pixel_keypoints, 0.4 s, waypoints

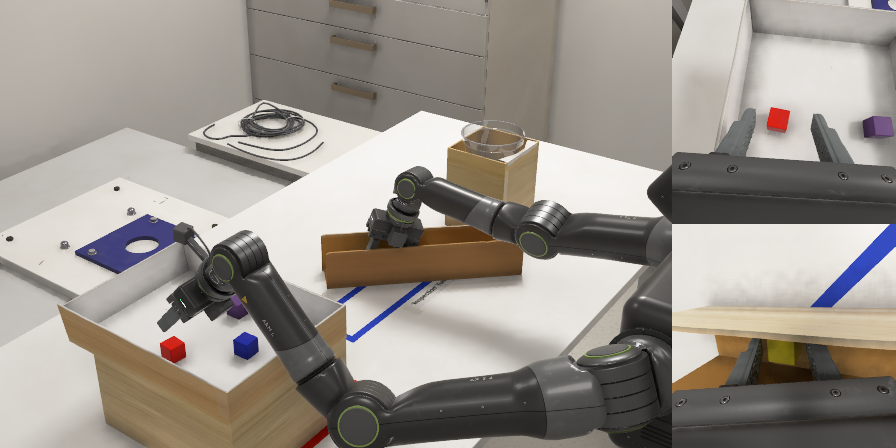R 94 85 2099, -33 80 51, 94 21 27, 46. L -249 144 1550, -52 45 72, 61 -39 69, 59. Camera 1111, -2 -88 -48

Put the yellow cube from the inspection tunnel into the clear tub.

R562491500534554501551559498 L377586500
